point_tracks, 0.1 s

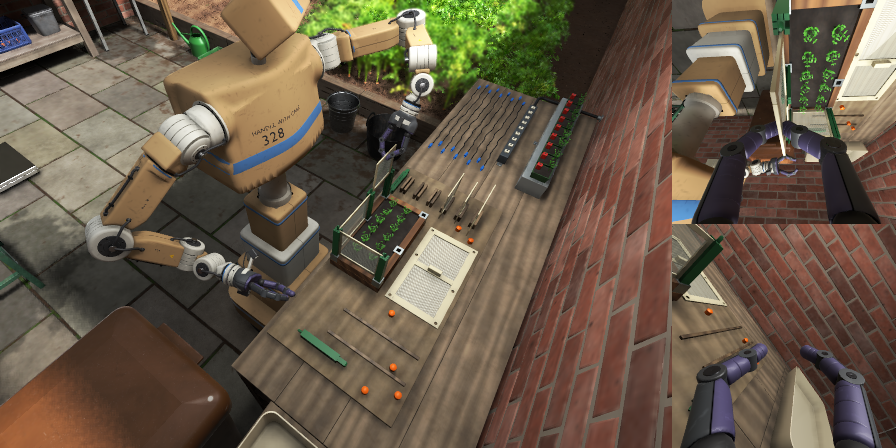R -131 189 907, 94 30 -18, -18 -2 -98, 38, tips 0 -28 146, 0 27 147. L 170 -223 1126, -37 82 44, 80 52 -30, 0, tips 0 4 144, 0 -9 145. Base. Camera 1073, 4 -61 -79
0: (245.4, 279.2, 0.929)
1: (289.0, 292.2, 0.936)
2: (281.9, 296.2, 0.879)
3: (0.000, -0.028, 0.146)
4: (0.000, 0.027, 0.147)
10: (403.0, 120.6, 1.073)
11: (389.0, 156.6, 1.123)
12: (383.9, 153.8, 1.129)
13: (0.000, 0.004, 0.144)
14: (0.000, -0.009, 0.145)
base: (0.000, 0.000, 0.000)

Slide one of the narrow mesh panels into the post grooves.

10: (402.8, 121.4, 1.076)
11: (388.9, 157.3, 1.126)
12: (383.8, 154.5, 1.132)
13: (0.000, -0.029, 0.119)
14: (0.000, 0.040, 0.101)
